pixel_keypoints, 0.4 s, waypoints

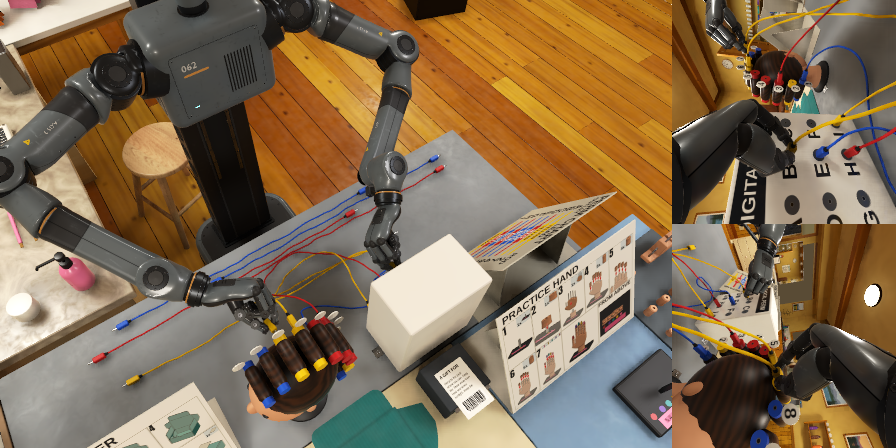R -130 190 952, 55 80 26, 83 -55 -6, 0, tips 15 34 123, 24 56 124, 6 45 63, -14 43 56. L 132 93 1140, 46 85 25, 65 -51 56, 0, tips 17 -34 123, 24 -56 124, 6 -45 64, -14 -43 56. Camera 1196, -1 -54 -84

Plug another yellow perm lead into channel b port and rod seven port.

R396578499t505509498i499491497m500500500r500500500 L534494498t506478491i498522489m500500500r500500500
